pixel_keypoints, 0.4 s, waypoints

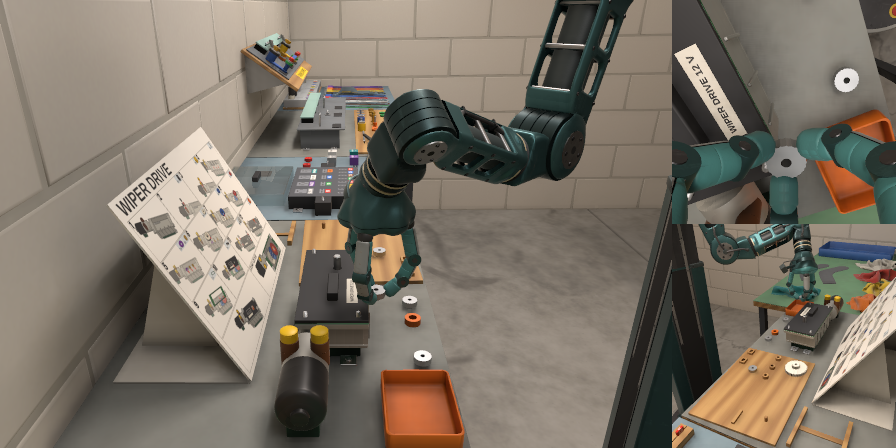R 54 86 706, 2 92 39, 57 31 -76, 19, tips 0 -15 151, 16 9 152, -18 10 152. Base. Camera 1329, -2 -92 -39

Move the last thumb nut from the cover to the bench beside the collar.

R583493581574600567585610584t500513493i481489489m521488488 B500500500
